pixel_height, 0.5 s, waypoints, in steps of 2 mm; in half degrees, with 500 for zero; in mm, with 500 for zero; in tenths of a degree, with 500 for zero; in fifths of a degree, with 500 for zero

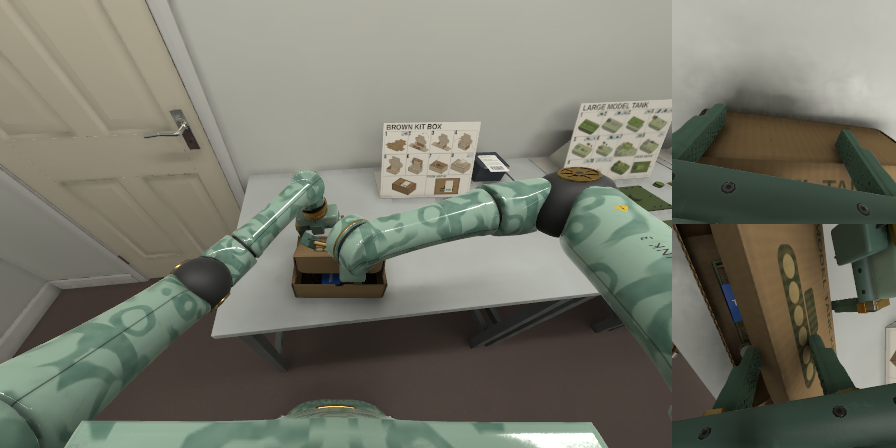R 31 461 297, 0 89 46, 0 -46 89, 49. L -31 542 420, 18 98 3, 98 -18 -2, 110. Base. Head 0 49. Camera 1399, 0 75 66, 100 0 0

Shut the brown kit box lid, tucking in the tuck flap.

R348263460509500499515 L325237428500500500500 B500500500
